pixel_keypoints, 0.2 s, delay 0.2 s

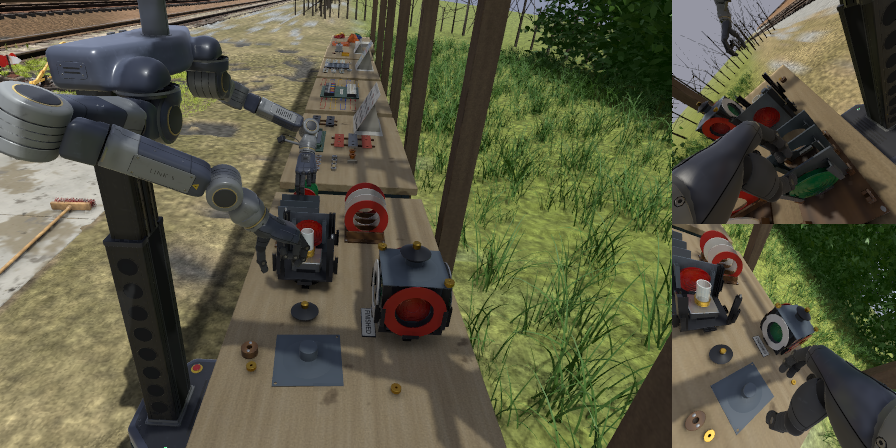R -122 86 946, -5 88 48, 88 -19 44, 58, tips 15 10 124, 24 83 125, 6 83 125, -10 40 66, -21 39 59. L -130 -125 1603, -5 92 40, 2 -40 92, 23, tips 15 -28 125, 24 -65 125, 6 -66 126, -10 -40 65, -21 -40 58. Base. Camera 841, 5 -87 -48

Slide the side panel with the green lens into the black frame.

R443485500428562502459551499t500500500i500500500m500500500r500500500l500500500 L465405503465450500464453506t500494500i500505500m500506500r500500501l500501501
